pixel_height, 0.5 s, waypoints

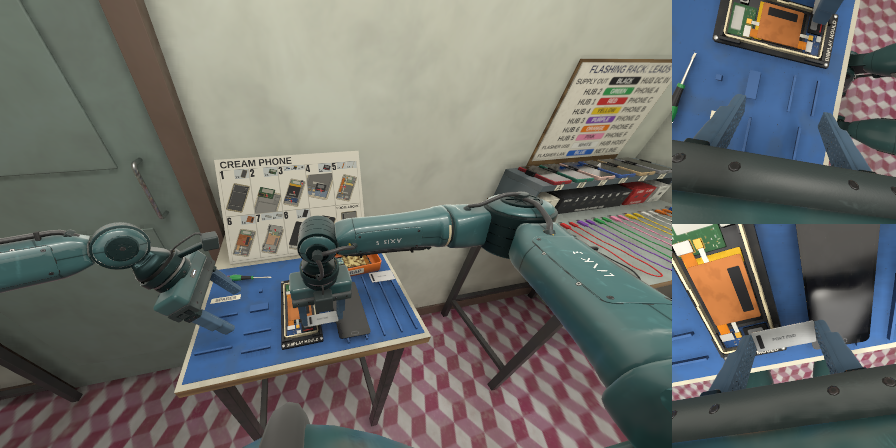R -29 437 279, 0 100 -1, 98 0 20, 65. L -212 394 270, 48 87 10, 20 0 -98, 80. Base. Camera 479, 0 58 82, 100 0 0

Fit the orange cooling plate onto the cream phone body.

R300320035501500500499 L221307090500500500500
